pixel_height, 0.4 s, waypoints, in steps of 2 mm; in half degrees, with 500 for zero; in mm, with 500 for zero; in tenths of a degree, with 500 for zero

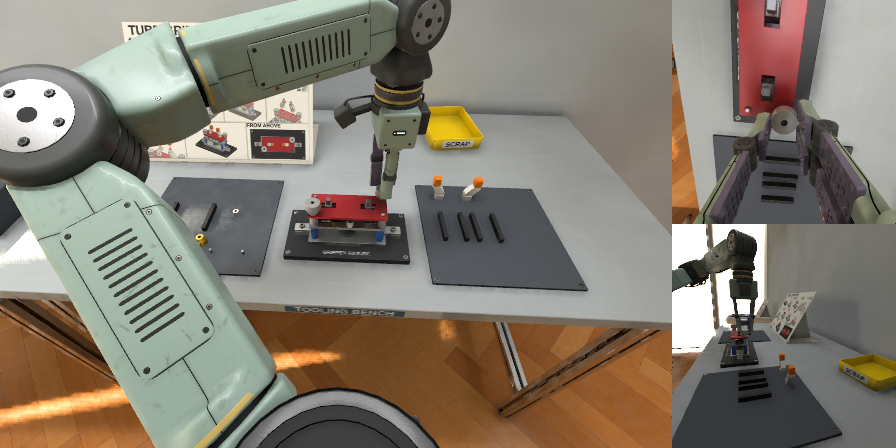R 83 345 416, 0 100 0, -5 0 100, 24. Base. Camera 1320, 0 73 68, 100 0 0

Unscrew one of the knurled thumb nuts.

R384182487500493500494 B500500500
